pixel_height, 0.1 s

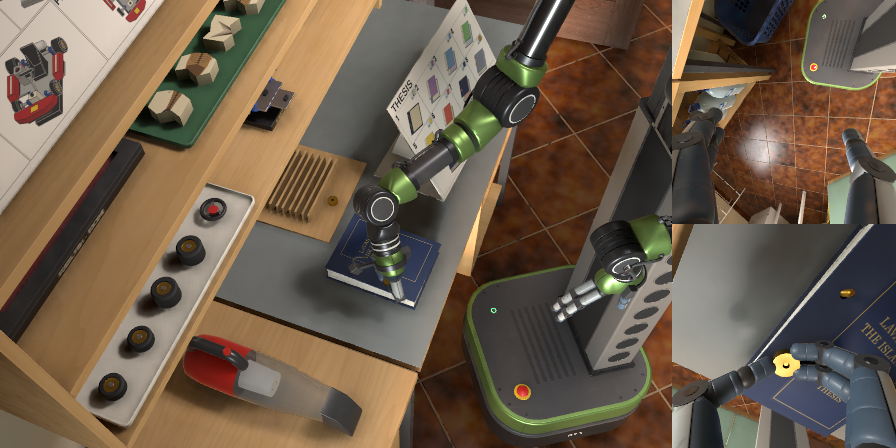R 8 1438 777, -1 100 5, -34 -5 94, 13, tips 0 -16 127, 12 14 129, -12 15 129. L 412 1367 667, -27 96 -6, 94 28 22, 126, tips 0 75 145, 12 -74 147, -12 -74 147. Base. Camera 1485, -6 84 55, 100 8 0

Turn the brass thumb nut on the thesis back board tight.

R388282048498571501487t500516491i500487493m500487493 L591306118500500500500 B500500500
